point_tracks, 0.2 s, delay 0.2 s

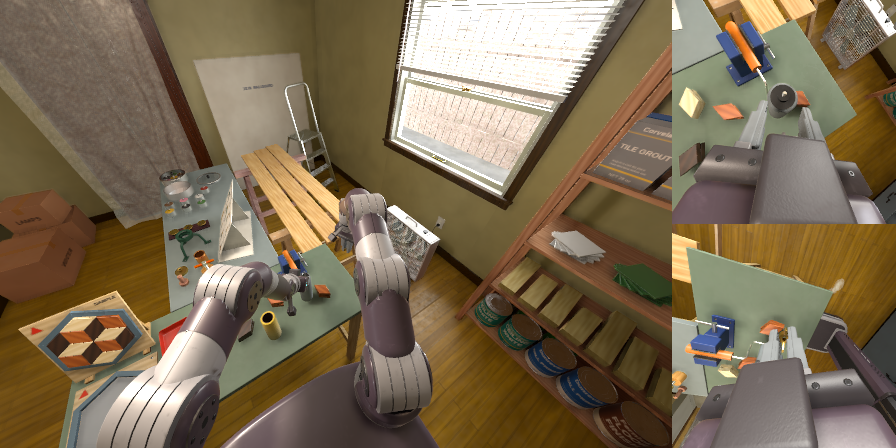R 46 102 952, 0 73 68, 85 36 -39, 13. L -137 215 870, 10 12 99, 99 10 -11, 46. Base. Camera 1809, 0 -74 -68
0: (346.9, 226.7, 0.870)
1: (342.5, 245.5, 0.958)
2: (349.2, 248.6, 0.946)
10: (290.5, 282.6, 0.752)
11: (307.9, 279.4, 0.867)
12: (291.4, 277.3, 0.874)
base: (0.000, 0.000, 0.000)

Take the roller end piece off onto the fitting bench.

0: (346.7, 226.7, 0.870)
1: (343.6, 246.0, 0.956)
2: (347.7, 248.0, 0.948)
10: (291.3, 281.5, 0.759)
11: (308.4, 278.5, 0.874)
12: (292.1, 276.4, 0.881)
